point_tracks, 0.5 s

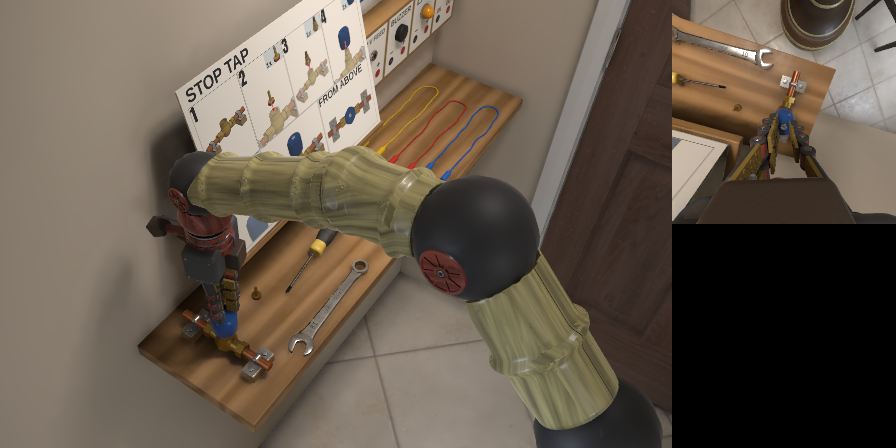R -181 131 1120, -3 66 75, -26 72 -64, 17. Camera 1040, 3 -67 -74
0: (212.4, 258.7, 1.030)
1: (224.5, 296.8, 1.132)
2: (215.9, 315.6, 1.108)

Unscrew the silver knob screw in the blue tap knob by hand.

0: (212.2, 258.6, 1.029)
1: (224.7, 299.8, 1.127)
2: (215.4, 312.6, 1.111)
